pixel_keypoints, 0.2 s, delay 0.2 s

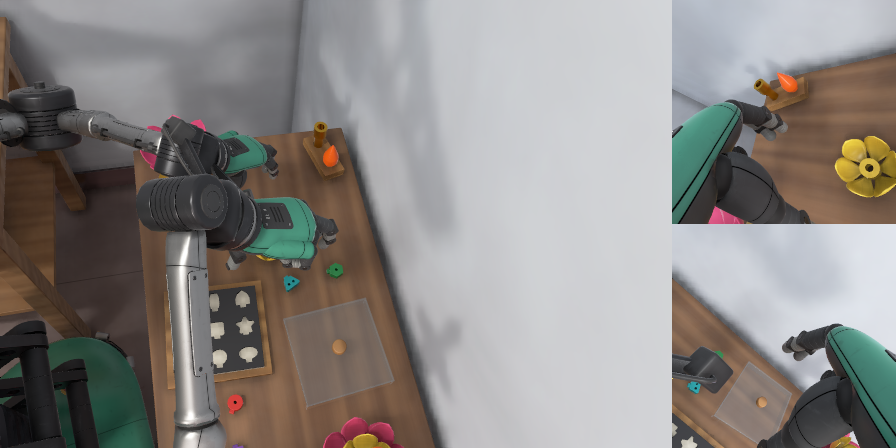R -73 32 707, -13 47 87, 92 -27 28, 96, tips 15 -12 123, 24 105 124, 6 106 125, -10 40 66, -21 39 60. L -148 -59 918, -14 46 88, -66 61 -43, 91, tips 14 6 125, 24 -100 125, 7 -100 125, -10 -40 66, -22 -39 59. Base. Camera 1741, 13 -47 -87

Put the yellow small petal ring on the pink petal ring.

R446465501t500500500i500500500m500500500r500500500l500500500 L435440546413526542452464540t500500500i500499500m500500500r500500500l500500500 B500500500
